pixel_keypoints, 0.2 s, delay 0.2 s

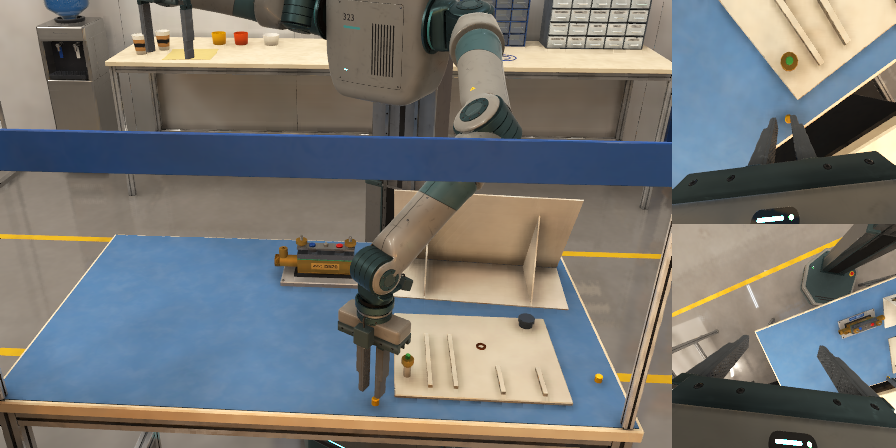R -421 -439 1691, 0 89 45, 83 25 -50, 128. L 69 310 1274, 0 89 46, 82 26 -51, 24. Base. Camera 889, 0 -89 -45

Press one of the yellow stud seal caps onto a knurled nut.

R328166500 L538668496547752495527739495 B500500500
